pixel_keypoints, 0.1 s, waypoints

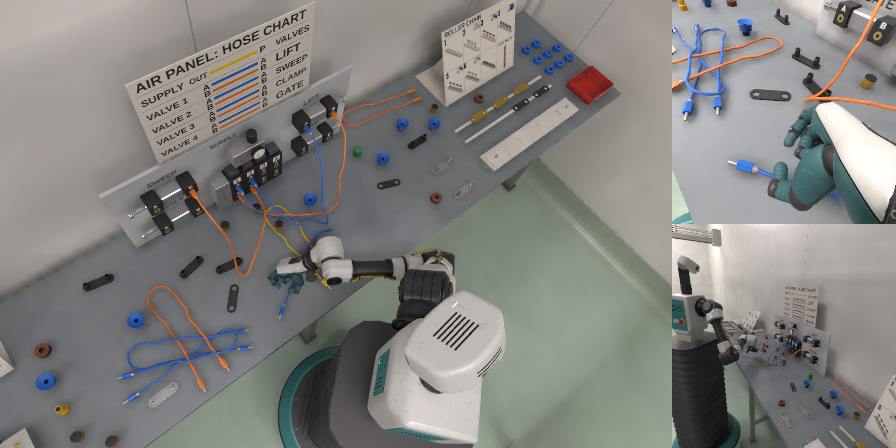R -160 204 1424, -21 79 57, -94 -33 10, 11, tips 17 28 107, 18 65 108, 7 43 74, -10 40 66, -22 39 59. Base. Camera 2301, 11 -42 -90

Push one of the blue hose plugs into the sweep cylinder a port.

R457561503456604507444599505t500500500i500500500m500500500r500500499l500500500 B500500500
